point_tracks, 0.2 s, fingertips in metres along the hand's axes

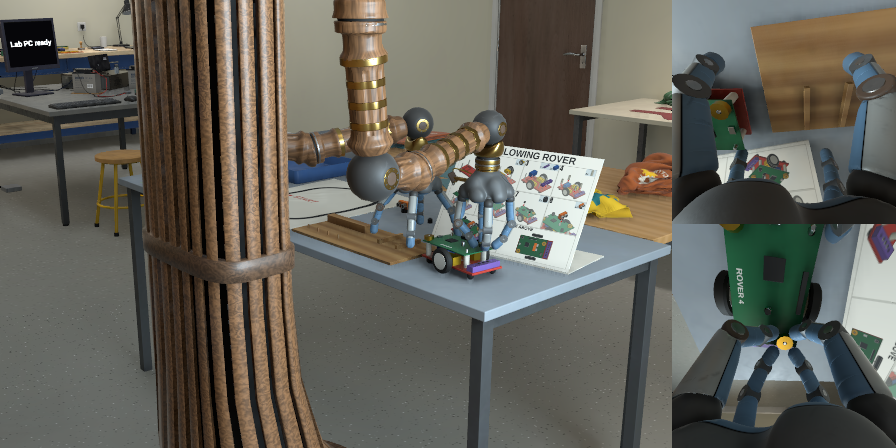R 364 43 2101, 0 96 27, 100 1 -7, 31, tips 0 -24 179, 24 0 178, -3 26 180, -24 0 179. L 209 15 2254, 1 96 27, -98 -5 20, 195, tips 0 110 178, 110 0 178, 0 -110 179, -110 0 178. Base. Camera 1467, -1 -96 -27
0: (485.2, 192.9, 2.069)
1: (472.7, 240.2, 2.103)
2: (493.5, 240.5, 2.100)
3 thumb: (0.000, -0.024, 0.179)
4 index: (0.024, 0.000, 0.178)
5 middle: (-0.003, 0.026, 0.180)
6 ring: (-0.024, 0.000, 0.179)
10: (415.3, 184.5, 2.222)
11: (374.1, 226.9, 2.276)
12: (455.6, 230.9, 2.233)
13 thumb: (0.000, 0.110, 0.178)
14 index: (0.110, 0.000, 0.178)
15 middle: (0.000, -0.110, 0.179)
16 ring: (-0.110, 0.000, 0.178)
base: (0.000, 0.000, 0.000)

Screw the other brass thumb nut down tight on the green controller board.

0: (485.2, 193.1, 2.071)
1: (474.1, 241.5, 2.095)
2: (491.9, 239.6, 2.111)
5 middle: (0.001, 0.024, 0.179)
6 ring: (-0.025, 0.001, 0.179)
10: (415.4, 184.5, 2.222)
11: (374.1, 226.8, 2.276)
12: (455.6, 231.0, 2.233)
13 thumb: (0.000, 0.110, 0.179)
14 index: (0.109, 0.000, 0.178)
15 middle: (0.000, -0.109, 0.179)
16 ring: (-0.109, 0.000, 0.179)
